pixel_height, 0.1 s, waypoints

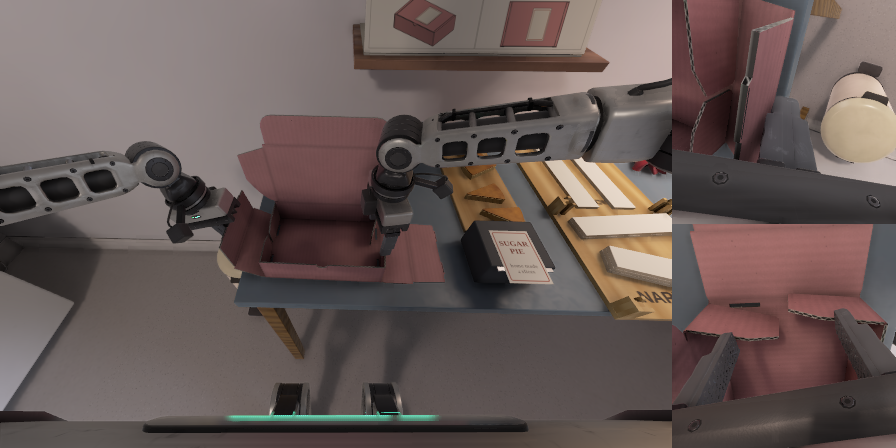R 91 418 297, 0 100 0, 14 0 -99, 81. L -213 448 300, 32 95 -2, -95 32 4, 0. Base. Head 0 53. Camera 489, 0 80 60, 100 0 0

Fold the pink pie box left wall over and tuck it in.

R379237053496500500501 L245232062500500486501 B500500500 E502500
